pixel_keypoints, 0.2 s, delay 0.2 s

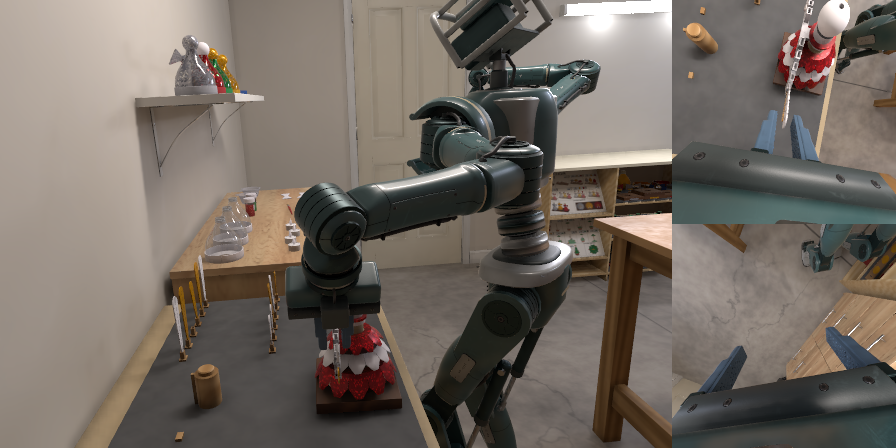R 468 -270 1551, 5 96 26, -64 23 -74, 110. L -2 154 628, 2 76 64, 100 -6 4, 20. Base. Camera 1306, -5 -96 -26

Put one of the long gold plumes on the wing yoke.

R639323500 L446514616468615582439618581 B500500500
